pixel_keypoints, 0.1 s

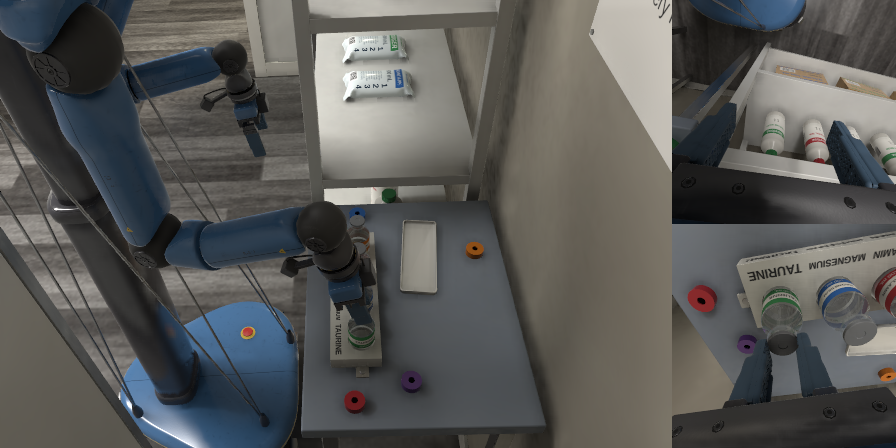R 46 149 1007, 30 65 70, -3 -72 69, 28. L -185 -210 1400, 20 66 72, -4 -73 68, 94. Base. Camera 962, -4 -68 -73

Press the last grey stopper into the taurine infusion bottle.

R505566501525633511524619492 L410310499426349499424393499 B500500500
